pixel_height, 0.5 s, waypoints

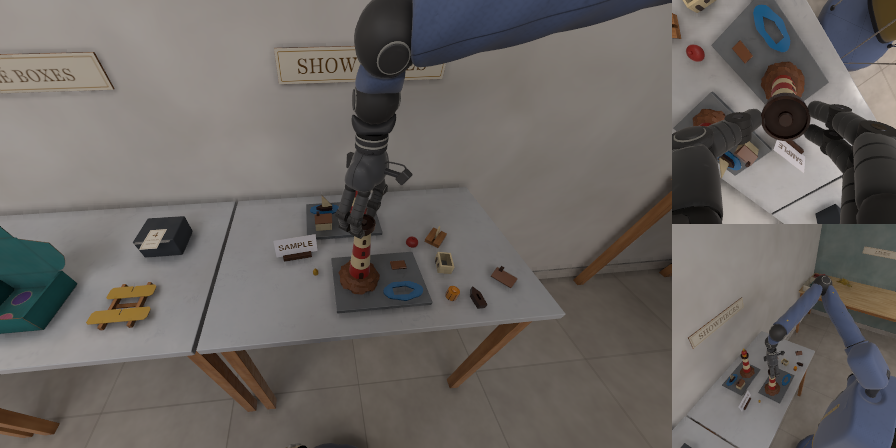R 63 408 443, -1 100 -1, -60 -2 -80, 49, tips 0 -36 176, 15 36 178, -15 36 178. Base. Camera 650, 0 69 72, 100 0 0

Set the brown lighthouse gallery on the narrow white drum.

R363222229500500499485t500507499i500493499m500495499 B500500500
